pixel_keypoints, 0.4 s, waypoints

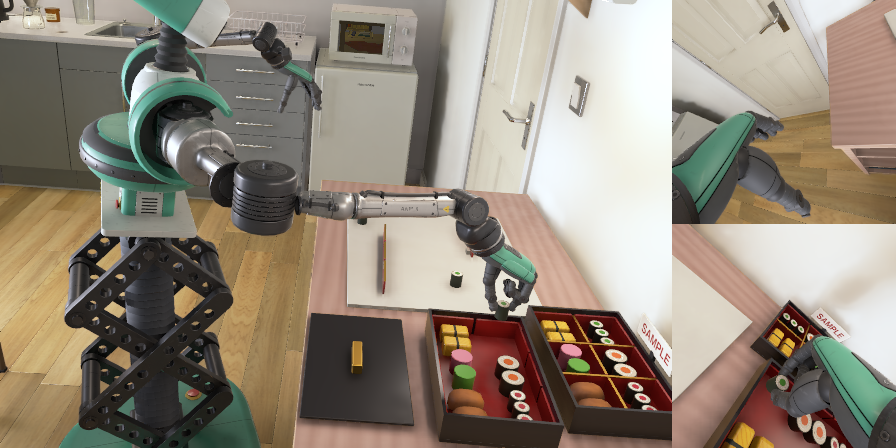R 301 144 1136, -7 90 43, 100 3 9, 8, tips 15 30 125, 15 64 126, 7 43 69, -10 41 62, -21 40 56. L -103 -331 1794, -7 90 43, -87 16 -46, 96, tips 15 12 123, 21 -106 124, 4 -106 125, -13 -107 122, -28 -104 102. Base. Camera 689, 7 -90 -43

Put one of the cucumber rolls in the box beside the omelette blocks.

R675555512656640513667640512t500505499i500495499m500500500r500501499l500501499 L465262500 B500500500
